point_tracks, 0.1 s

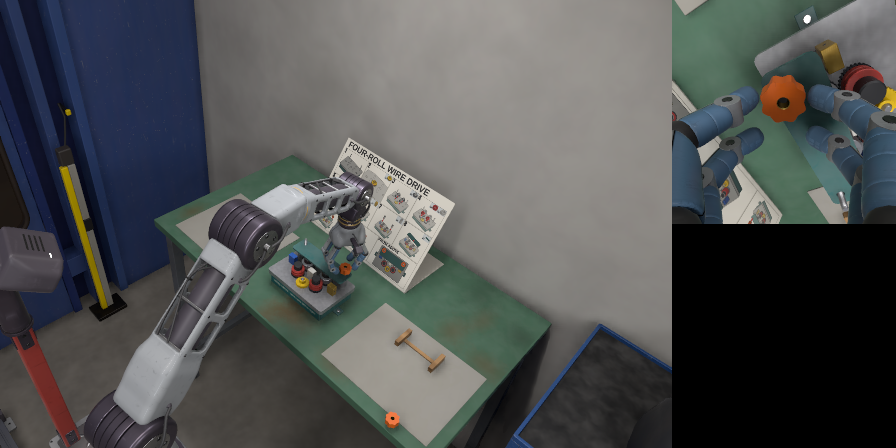R 20 107 1478, -9 75 66, -94 16 -31, 36, tips 18 -26 147, 18 26 146, -18 26 147, -18 -25 146. Base. Camera 1156, 9 -75 -65
0: (346.7, 229.8, 1.399)
1: (351.6, 260.2, 1.486)
2: (332.7, 264.0, 1.469)
3: (0.018, -0.026, 0.147)
4: (0.018, 0.026, 0.146)
5: (-0.018, 0.026, 0.147)
6: (-0.018, -0.025, 0.146)
base: (0.000, 0.000, 0.000)

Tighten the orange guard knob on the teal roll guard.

0: (346.8, 229.7, 1.399)
1: (350.2, 260.5, 1.485)
2: (334.3, 263.6, 1.470)
3: (0.018, -0.022, 0.147)
4: (0.018, 0.022, 0.146)
5: (-0.018, 0.021, 0.147)
6: (-0.018, -0.020, 0.146)
